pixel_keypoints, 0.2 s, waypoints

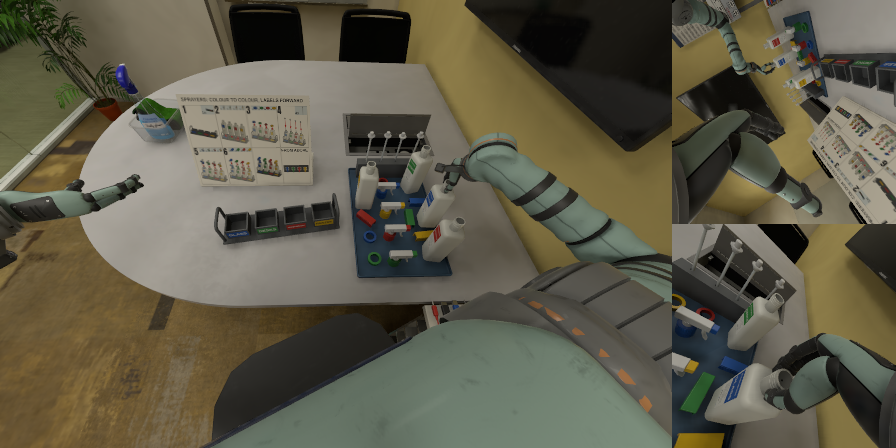R 313 -109 626, -3 54 84, 35 -78 52, 17, tips 13 23 104, 20 53 105, 4 53 105. L -409 -72 400, -4 -60 80, -100 1 -5, 81, tips 13 10 103, 18 -89 104, 3 -90 105. Base. Head -24 53. Camera 651, 3 -54 -84

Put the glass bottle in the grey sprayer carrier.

R630370444606433458607424448t501518494i499491497m500491497 L202498496241440499300438499t500500500 B500500500
